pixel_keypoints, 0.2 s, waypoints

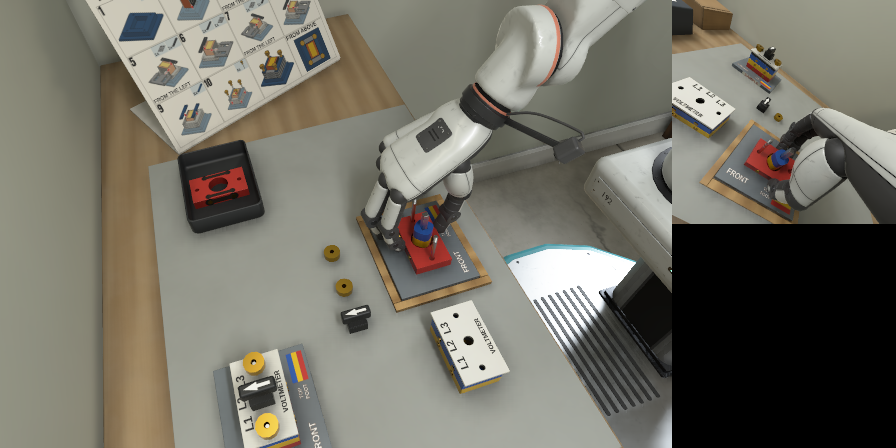R 121 7 715, 5 61 79, -96 26 -14, 48, tips 22 31 176, 34 101 178, 9 101 178, -14 61 80, -31 59 72. Camera 1426, -5 -61 -79

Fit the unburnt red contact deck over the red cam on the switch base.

R589425504597501503564515505t502525494i498487497m499487496r500499500l501500500
